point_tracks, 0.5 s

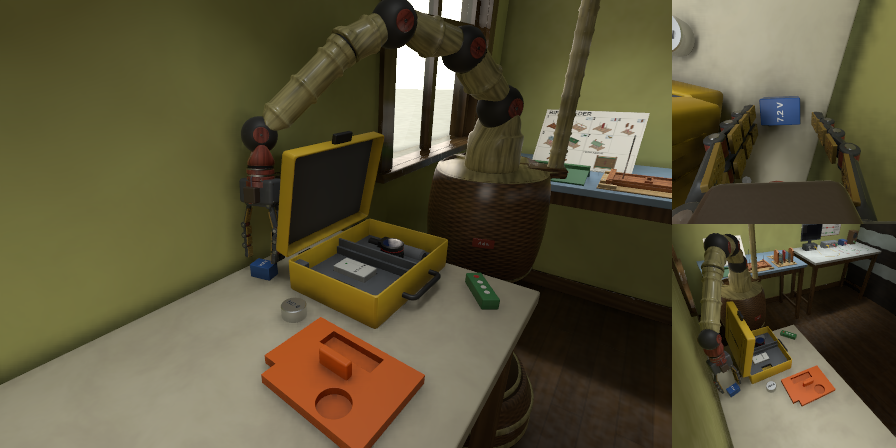R -179 68 880, -2 97 23, -91 -11 40, 72. Base. Camera 454, -2 -92 -38
0: (260.6, 202.3, 0.852)
1: (278.1, 253.3, 0.862)
2: (246.8, 247.9, 0.899)
base: (0.000, 0.000, 0.000)

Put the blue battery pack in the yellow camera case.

0: (261.5, 207.5, 0.857)
1: (274.2, 257.3, 0.872)
2: (251.9, 253.3, 0.899)
